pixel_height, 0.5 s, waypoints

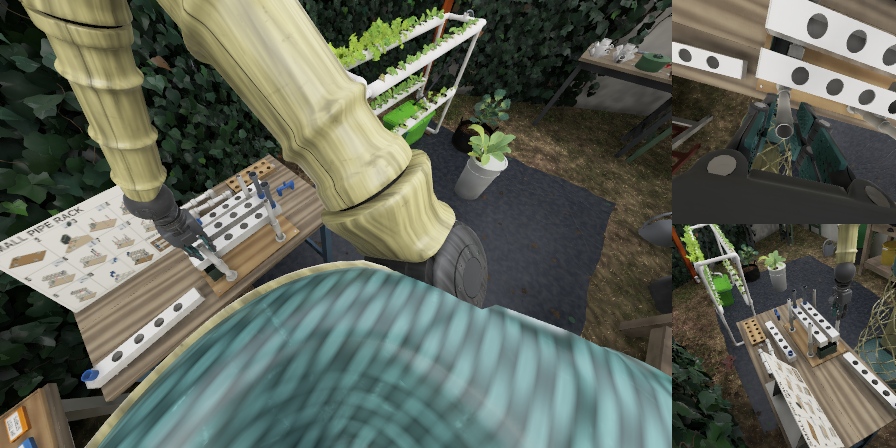R -406 609 316, 0 100 1, 70 0 72, 28. Base. Camera 853, 0 83 55, 100 0 0

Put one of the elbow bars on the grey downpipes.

R194229304497511497500 B500500500
